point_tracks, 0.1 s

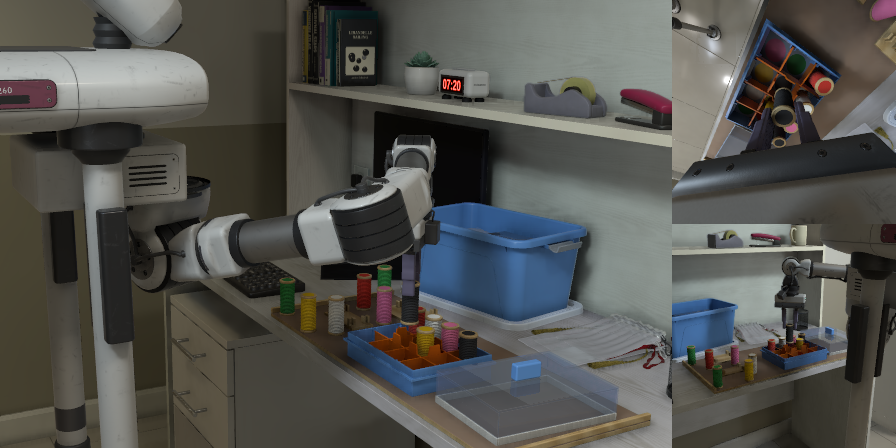R 128 105 1538, -1 98 21, 28 -20 94, 30. Base. Camera 579, 1 -98 -22
0: (411.7, 215.4, 1.512)
1: (407.0, 288.5, 1.514)
2: (413.0, 280.5, 1.561)
base: (0.000, 0.000, 0.000)

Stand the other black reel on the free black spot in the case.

0: (411.2, 231.7, 1.518)
1: (406.8, 304.1, 1.522)
2: (412.3, 296.4, 1.566)
